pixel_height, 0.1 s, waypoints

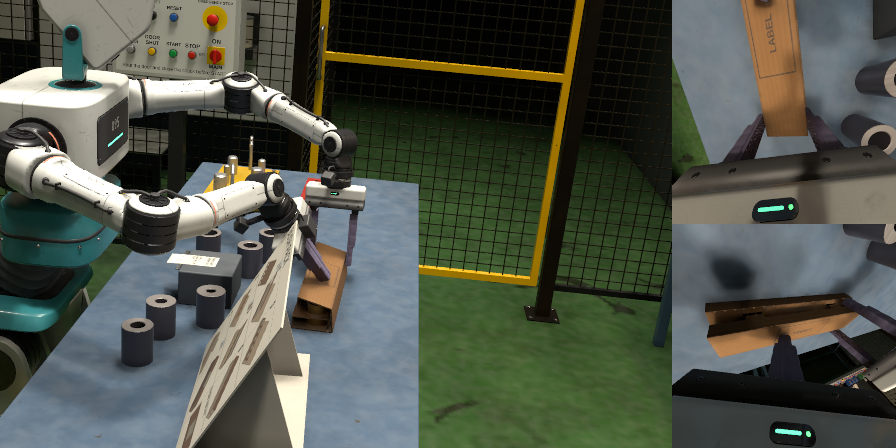R 33 748 1741, 48 79 38, 8 -47 88, 0. L 51 782 1913, 0 99 -12, -99 1 11, 71. Base. Camera 825, 3 34 94, 100 -8 0

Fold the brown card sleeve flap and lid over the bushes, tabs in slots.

R320279065499500503500 L330257045500500501490 B500500500
